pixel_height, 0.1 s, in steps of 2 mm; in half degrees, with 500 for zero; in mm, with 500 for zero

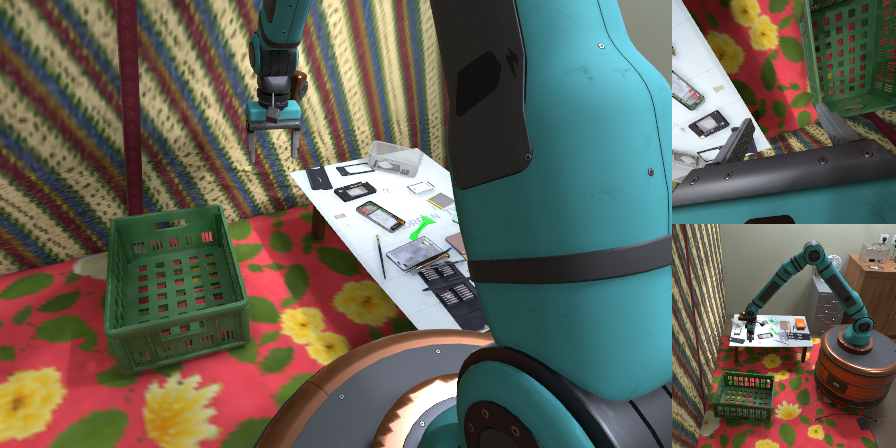R -102 464 827, 0 100 -1, -94 -1 -33, 87. Camera 903, 6 62 78, 100 -10 0

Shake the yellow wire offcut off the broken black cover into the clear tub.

R290150208501503500500
